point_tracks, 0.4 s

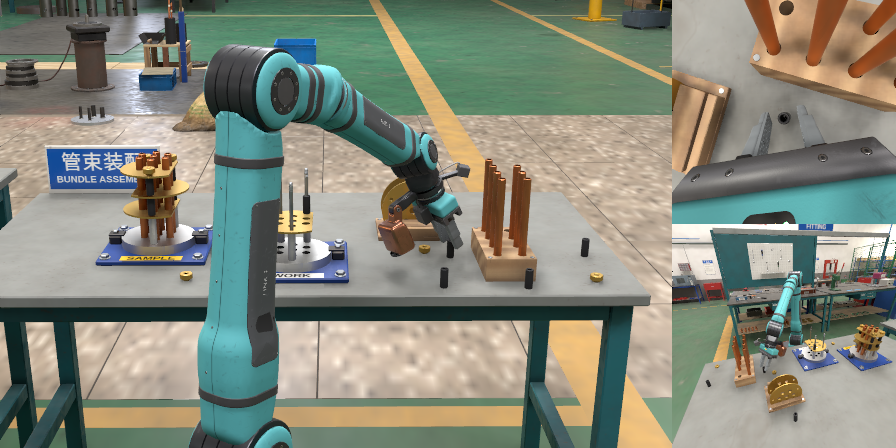R 245 32 1899, 41 76 51, 50 28 -82, 36. Base. Camera 680, 0 -95 -32
0: (429.8, 194.5, 1.838)
1: (441.6, 234.3, 1.922)
2: (457.6, 242.0, 1.876)
base: (0.000, 0.000, 0.000)

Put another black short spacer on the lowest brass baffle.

0: (429.5, 197.8, 1.840)
1: (441.3, 237.4, 1.924)
2: (457.2, 245.2, 1.878)
